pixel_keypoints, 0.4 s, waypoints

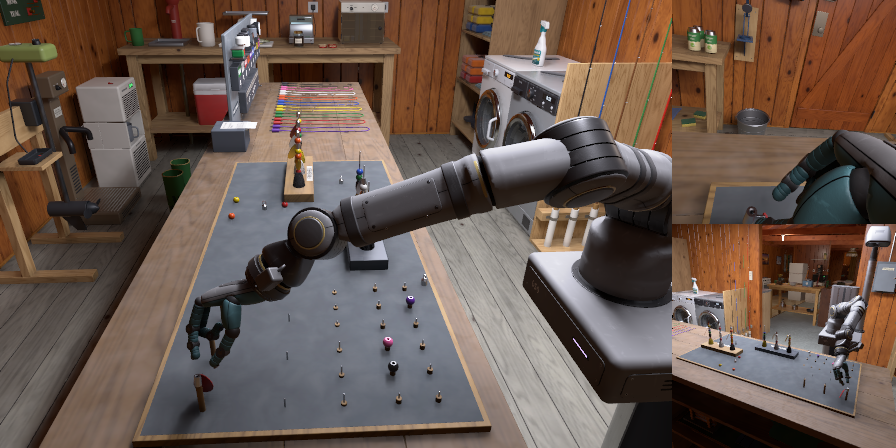R -169 170 627, -25 97 -6, -90 -21 39, 9, tips 13 24 104, 13 55 105, 6 37 62. Base. Camera 535, 0 -89 -46

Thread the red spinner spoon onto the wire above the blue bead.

R389586497375727495354714497t500500500i500500500m500500499 B500500500
